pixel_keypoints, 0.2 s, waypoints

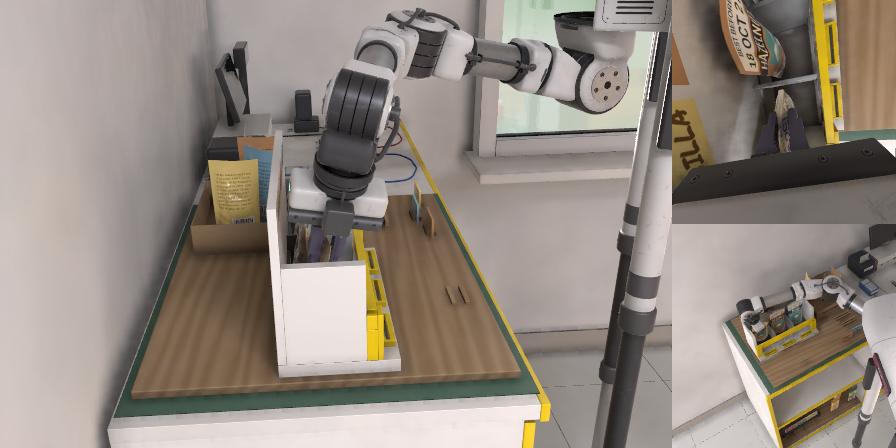R -17 46 875, -18 77 61, 98 11 15, 13. Base. Camera 527, -3 -92 -40

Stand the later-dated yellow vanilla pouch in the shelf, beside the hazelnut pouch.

R504447503468557502504563504 B499500500
